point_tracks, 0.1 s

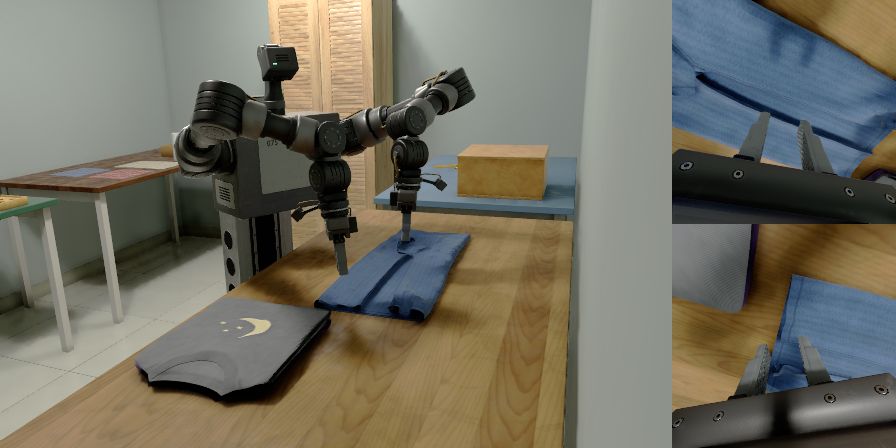R 14 99 1272, 13 98 12, -8 -11 99, 35. L 182 28 1463, -2 98 20, -15 19 -97, 35. Base. Camera 527, -4 -97 -26
0: (334.2, 214.3, 1.257)
1: (342.4, 269.1, 1.244)
2: (340.3, 264.5, 1.299)
10: (407.1, 187.9, 1.439)
11: (404.6, 236.0, 1.436)
12: (405.3, 231.6, 1.489)
base: (0.000, 0.000, 0.000)

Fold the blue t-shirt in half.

0: (330.8, 213.8, 1.264)
1: (338.8, 268.3, 1.249)
2: (333.8, 264.5, 1.303)
10: (409.4, 190.0, 1.415)
11: (408.7, 239.1, 1.408)
12: (405.7, 235.0, 1.462)
